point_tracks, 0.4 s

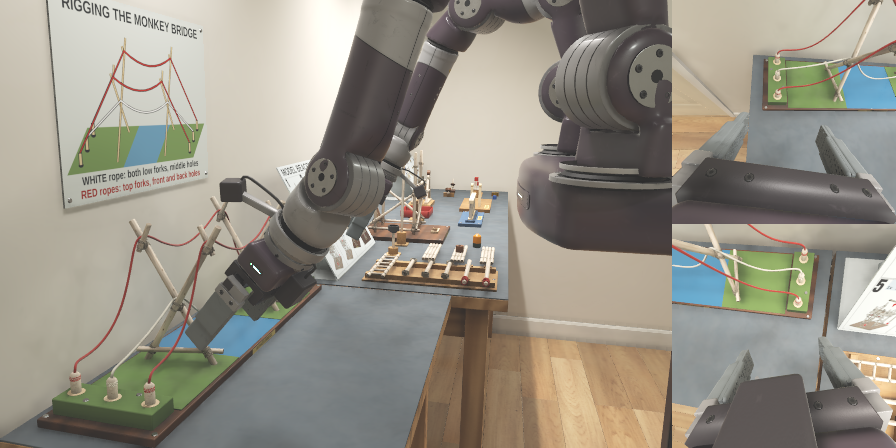R 36 7 1239, -47 87 15, -2 -19 98, 94. L -125 111 689, -60 68 42, 44 -16 88, 94. Base. Camera 395, 0 -98 -19
0: (379.5, 175.8, 1.221)
1: (353.5, 231.9, 1.183)
2: (350.7, 221.4, 1.295)
10: (285.9, 249.7, 0.639)
11: (255.2, 304.3, 0.740)
12: (196.4, 334.3, 0.639)
base: (0.000, 0.000, 0.000)

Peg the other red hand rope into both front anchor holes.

done
